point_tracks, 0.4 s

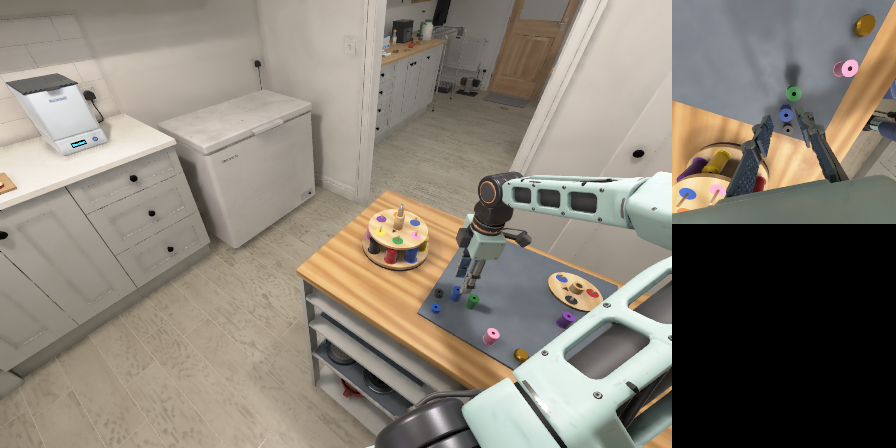R 336 144 774, 1 76 65, -6 65 -76, 42. Base. Camera 1582, 0 -76 -65
0: (477.0, 245.4, 0.696)
1: (460.2, 268.8, 0.798)
2: (466.5, 287.4, 0.751)
base: (0.000, 0.000, 0.000)

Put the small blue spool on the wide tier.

0: (473.7, 250.2, 0.705)
1: (457.5, 272.9, 0.806)
2: (463.6, 291.5, 0.759)
